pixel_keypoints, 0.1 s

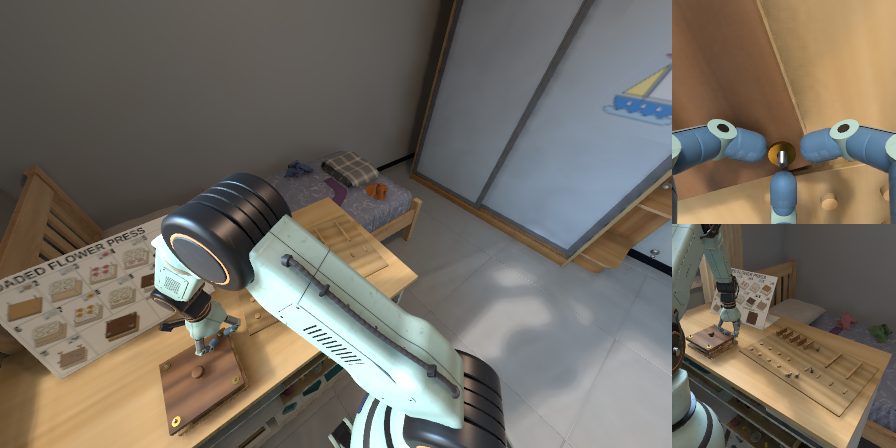R -333 319 670, 0 72 70, 24 -68 69, 24, tips 0 -21 132, 18 10 132, -17 9 132. Base. Camera 751, 0 -72 -70

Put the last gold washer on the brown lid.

R368636500379677495390650504t500499501i502501500m498501500 B500500500
